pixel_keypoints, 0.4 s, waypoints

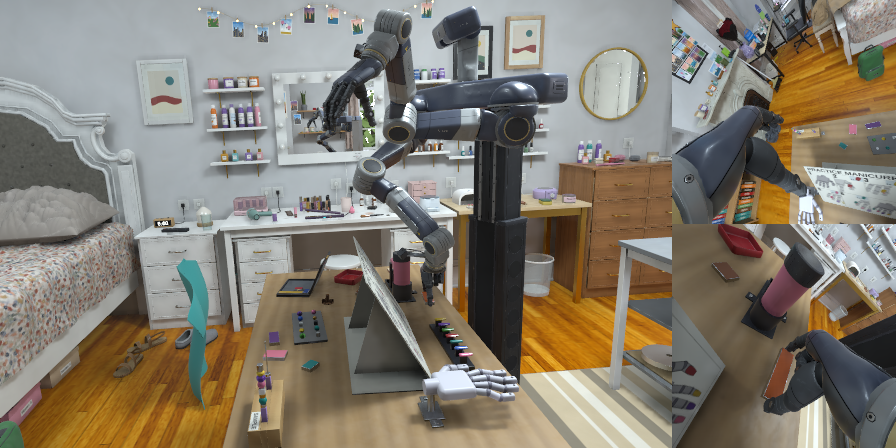R 293 230 1434, 5 98 21, 5 -22 97, 59, tips 15 -3 124, 15 97 126, 7 45 64, -10 41 56, -22 42 51. L 33 -229 1012, 5 98 21, 87 -15 48, 96, tips 15 12 123, 21 -106 124, 4 -106 125, -13 -107 122, -28 -104 102. Base. Camera 595, -5 -98 -21

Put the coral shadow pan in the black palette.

R590506486591567491588557481t500508502i500491502m500500500r500502499l500500500 L511265501535346501491349501 B501500500
